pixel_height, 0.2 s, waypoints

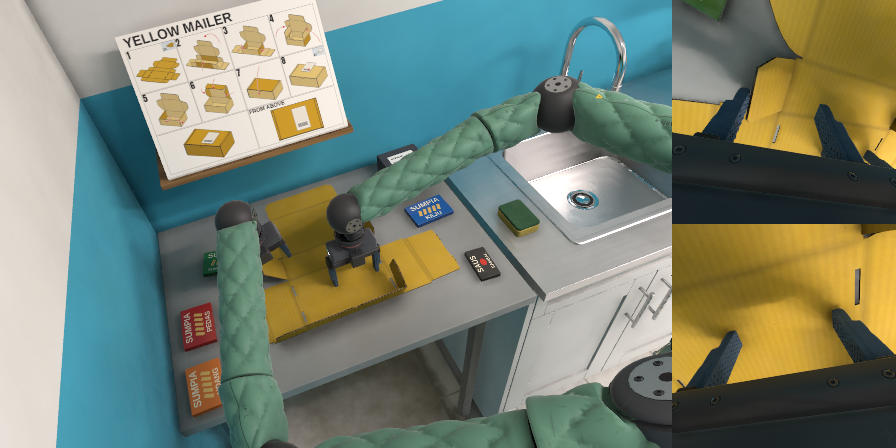R -64 942 744, 0 100 0, 94 0 34, 98. L -262 894 764, 14 96 26, 89 -24 39, 70. Base. Camera 956, -8 71 70, 99 12 0

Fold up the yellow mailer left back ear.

R355275005501500496502 L280252079496508490499 B500500500
